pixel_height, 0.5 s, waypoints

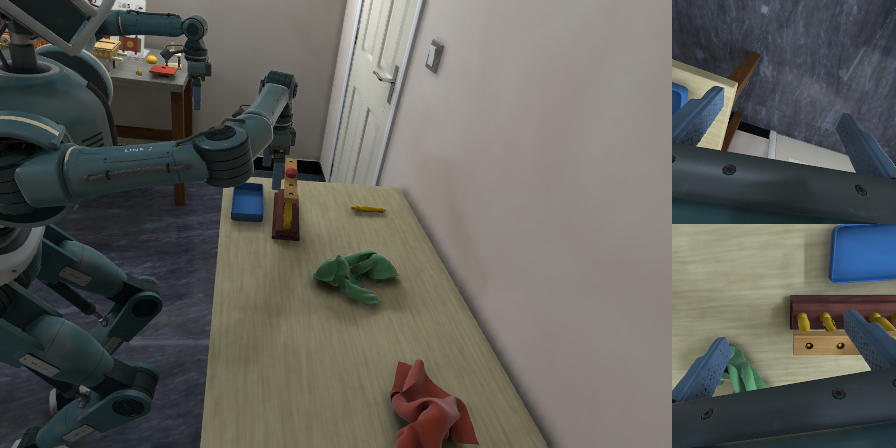R -73 488 939, 0 100 0, -31 0 95, 110. L -361 481 1337, 0 100 0, -31 0 95, 110. Base. Camera 696, 9 54 84, 98 -17 0

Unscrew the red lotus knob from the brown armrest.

R271172209500500500500 L195098215500500500500 B539502622
